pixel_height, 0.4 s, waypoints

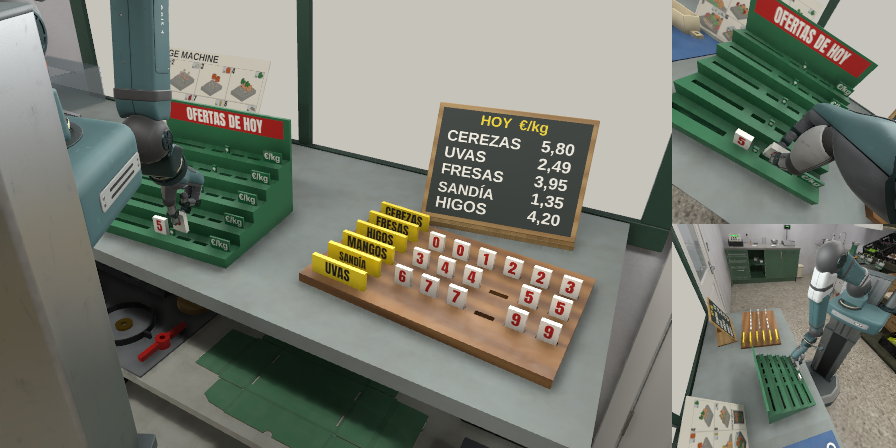R -287 486 876, -22 97 8, 46 3 88, 0, tips 16 37 124, 16 58 126, 7 44 67. Base. Camera 567, 1 49 87, 100 -2 0

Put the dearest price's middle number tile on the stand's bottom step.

R181220066495501502500t501504498i501494498m500500500 B500500500
